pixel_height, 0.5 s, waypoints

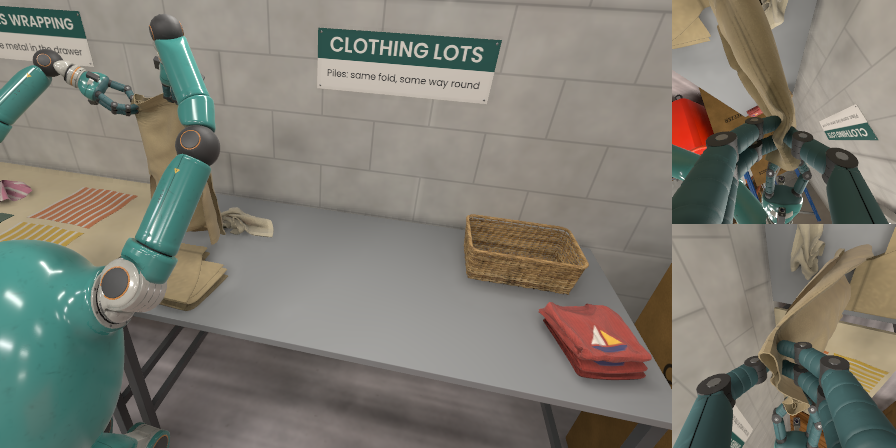R -440 297 1145, -21 80 56, -19 53 -83, 0, tips 0 -15 145, 12 1 147, -12 0 146. L -585 331 1179, 88 47 6, 19 -46 86, 0, tips 0 5 145, 12 -11 147, -12 -11 146. Base. Camera 828, 2 52 85, 100 -4 0

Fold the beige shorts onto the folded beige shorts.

R177097531500500500500t500527485i500479488m500480488 L133104498500500500500t500475484i500522489m500520491 B500500500
